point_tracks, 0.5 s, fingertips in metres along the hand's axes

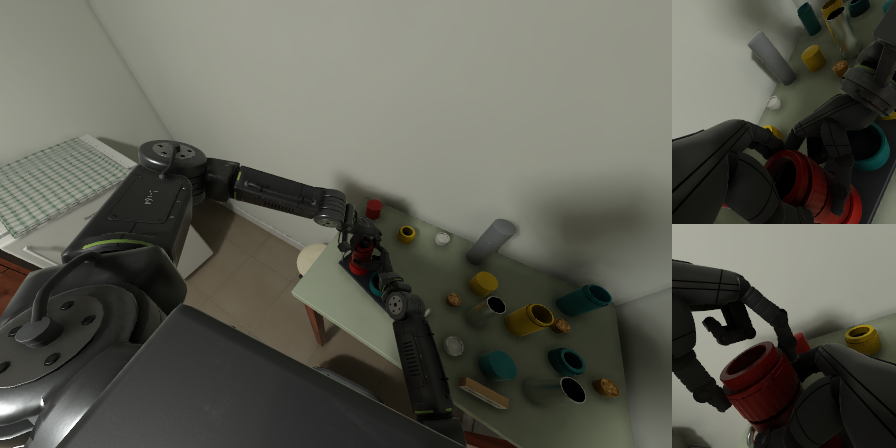R 80 89 680, -77 -20 60, 57 -65 51, 51, tips 13 7 104, 19 70 105, 5 71 105, -9 36 47, -18 35 42. L 80 62 645, -2 62 78, -95 24 -21, 52, tips 12 -7 105, 20 -72 105, 5 -71 105, -8 -34 50, -18 -33 46. Base. Head 23 52. Camera 679, 0 -62 -78
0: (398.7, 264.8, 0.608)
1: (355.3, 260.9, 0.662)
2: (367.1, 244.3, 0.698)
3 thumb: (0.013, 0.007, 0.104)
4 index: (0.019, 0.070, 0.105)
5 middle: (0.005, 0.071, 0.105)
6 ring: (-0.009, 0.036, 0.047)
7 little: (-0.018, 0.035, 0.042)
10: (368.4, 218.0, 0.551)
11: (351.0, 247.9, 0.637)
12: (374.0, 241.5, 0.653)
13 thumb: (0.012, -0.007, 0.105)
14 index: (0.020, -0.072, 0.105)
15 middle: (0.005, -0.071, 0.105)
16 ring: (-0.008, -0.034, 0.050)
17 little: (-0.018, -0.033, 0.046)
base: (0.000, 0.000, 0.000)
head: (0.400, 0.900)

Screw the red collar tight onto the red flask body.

0: (399.0, 264.6, 0.608)
1: (356.9, 258.9, 0.666)
2: (366.2, 245.8, 0.694)
3 thumb: (0.016, 0.039, 0.098)
4 index: (0.019, 0.054, 0.103)
5 middle: (0.004, 0.056, 0.101)
6 ring: (-0.009, 0.037, 0.047)
10: (367.5, 217.1, 0.552)
11: (352.8, 241.7, 0.651)
12: (373.0, 245.7, 0.642)
13 thumb: (0.013, -0.009, 0.104)
17 little: (-0.017, -0.033, 0.044)
